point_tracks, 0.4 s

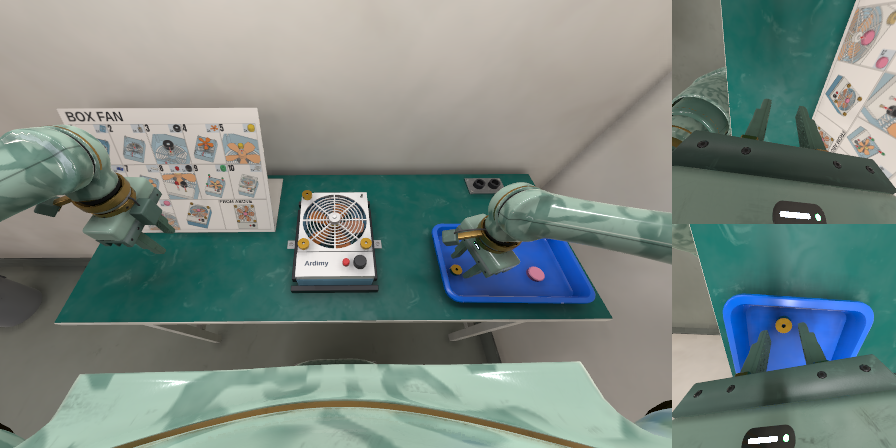R 290 91 547, 0 53 85, -28 -81 51, 39. L -348 29 479, 0 53 85, 4 -85 53, 36. Base. Camera 563, 0 -53 -85
0: (490.9, 237.8, 0.445)
1: (469.4, 274.9, 0.532)
2: (455.1, 251.5, 0.562)
10: (114.0, 201.0, 0.377)
11: (166.9, 225.8, 0.494)
12: (154.9, 250.2, 0.464)
base: (0.000, 0.000, 0.000)

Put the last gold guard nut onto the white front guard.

0: (483.4, 244.4, 0.467)
1: (463.8, 279.1, 0.553)
2: (450.3, 256.3, 0.583)
10: (113.9, 201.2, 0.377)
11: (166.9, 225.8, 0.494)
12: (154.9, 250.3, 0.464)
